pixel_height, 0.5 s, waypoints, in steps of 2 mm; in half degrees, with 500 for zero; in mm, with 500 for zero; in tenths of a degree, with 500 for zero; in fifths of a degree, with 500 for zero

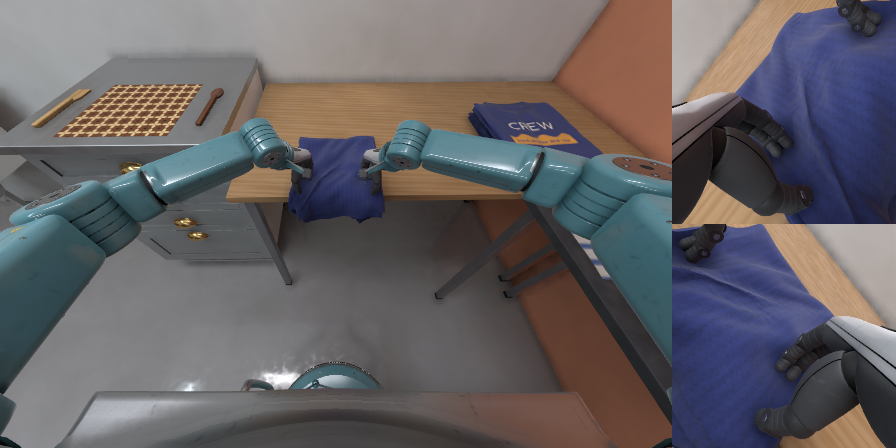R 97 451 457, 0 100 0, -22 0 98, 45, tips 15 17 124, 21 77 125, 4 77 126. L -93 452 460, 0 100 0, -29 0 -96, 44, tips 15 -17 124, 21 -76 126, 5 -76 125. Base. Head 0 55. Camera 1276, 0 82 57, 100 0 0

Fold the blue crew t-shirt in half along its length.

R369183412499499499499t501500500i500499500m499499500 L302182411500500500501t501500501i500499499m500499501 B500500500
